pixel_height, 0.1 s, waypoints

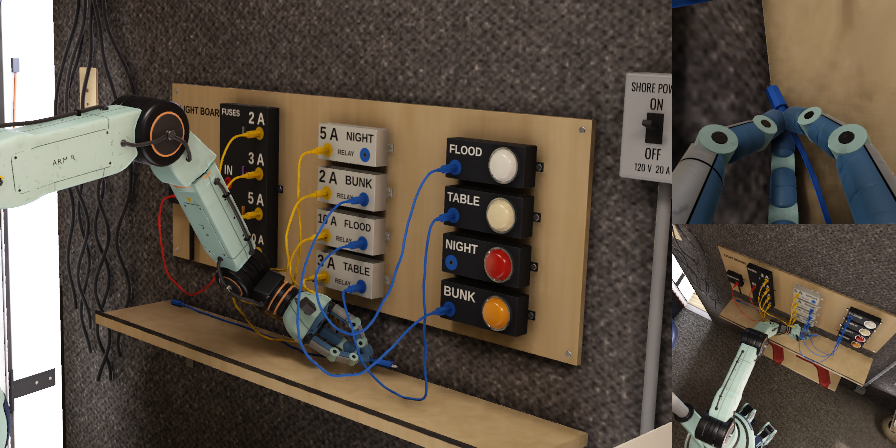R 57 550 1823, 84 50 -22, -48 87 13, 0, tips 0 -6 148, 8 3 149, -7 3 149. Base. Camera 583, 0 18 98, 100 -2 0

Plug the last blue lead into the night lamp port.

R358352035500500500500t500510495i487493493m513493493 B500499500
